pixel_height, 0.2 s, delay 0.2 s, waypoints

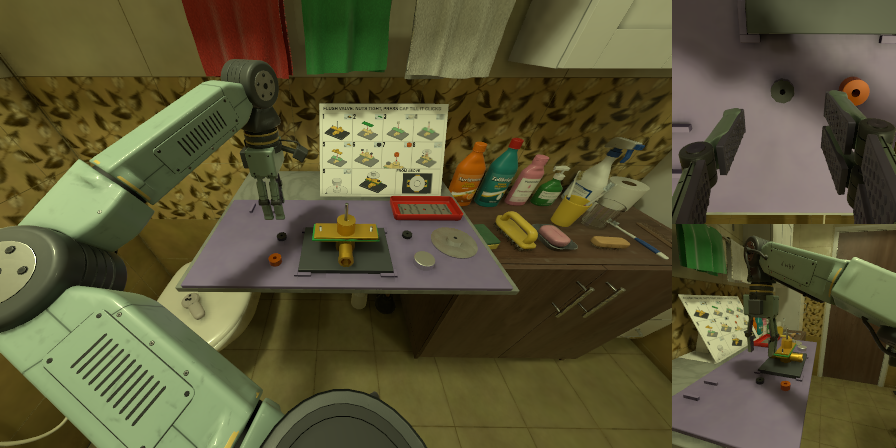R -141 310 437, 1 100 0, -1 0 -100, 55. Base. Camera 439, 0 65 76, 100 0 0

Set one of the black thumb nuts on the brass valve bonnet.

R277216090500500501500 B500500500
